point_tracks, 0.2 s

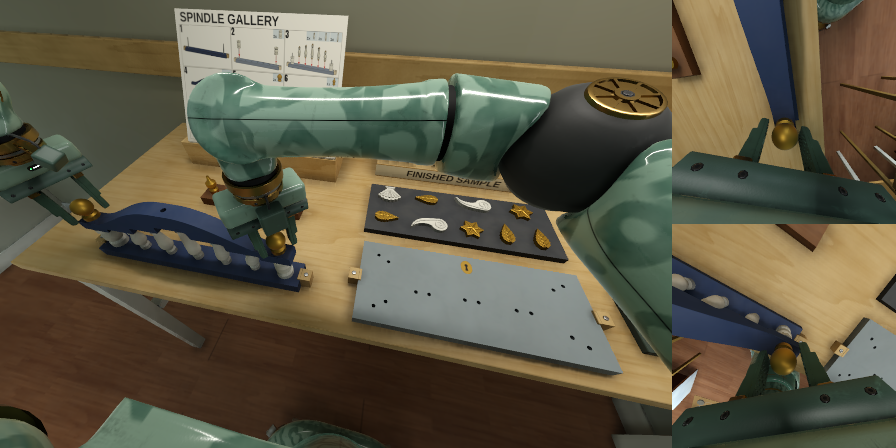R -98 31 404, 1 64 77, 86 -40 32, 42. L -467 -27 453, 0 64 76, -56 63 -53, 42. Base. Head 13 50. Camera 451, 0 -64 -76
0: (257.7, 187.8, 0.312)
1: (258.2, 249.9, 0.394)
2: (293.1, 234.2, 0.414)
10: (20.5, 152.7, 0.361)
11: (65.3, 218.8, 0.436)
12: (102.4, 198.7, 0.469)
base: (0.000, 0.000, 0.000)
head: (0.220, 0.869)

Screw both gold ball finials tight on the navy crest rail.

0: (257.4, 188.0, 0.311)
1: (262.3, 255.2, 0.387)
2: (288.1, 229.8, 0.420)
10: (20.9, 152.6, 0.361)
11: (70.7, 220.9, 0.432)
12: (97.2, 197.0, 0.472)
